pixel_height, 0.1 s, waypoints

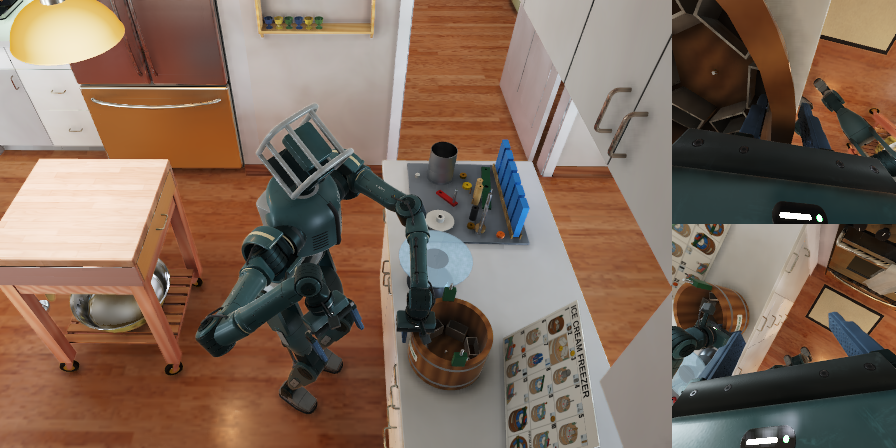R 10 1135 667, 36 91 -21, -75 15 -65, 110. L 232 1412 835, 1 100 0, -100 1 4, 40. Base. Camera 1507, 0 73 68, 100 0 0

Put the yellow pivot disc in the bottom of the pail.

R340339372 L412337098 B500500500
